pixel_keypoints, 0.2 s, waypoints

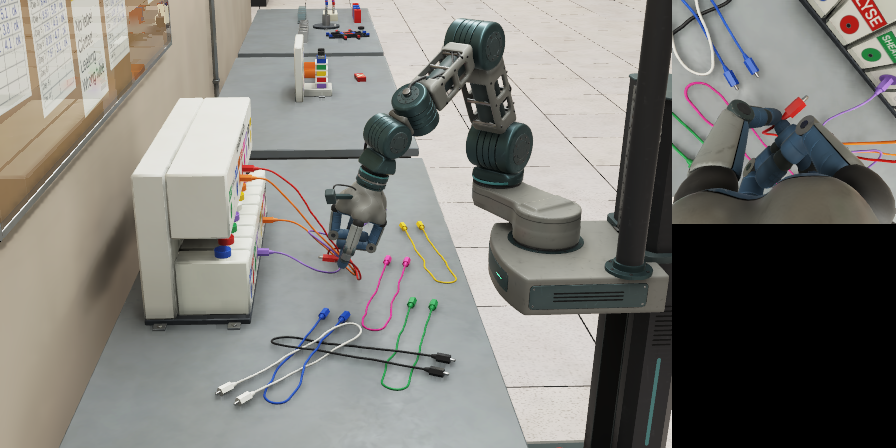R 15 67 1742, -31 89 33, 5 -33 94, 0, tips 0 -17 155, -23 0 94, 0 -4 147, 15 0 122. Base. Camera 789, -1 -93 -37

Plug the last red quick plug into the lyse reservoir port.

R499469501479553500479547500t500510495i499500504m500495497r507500489 B500500500
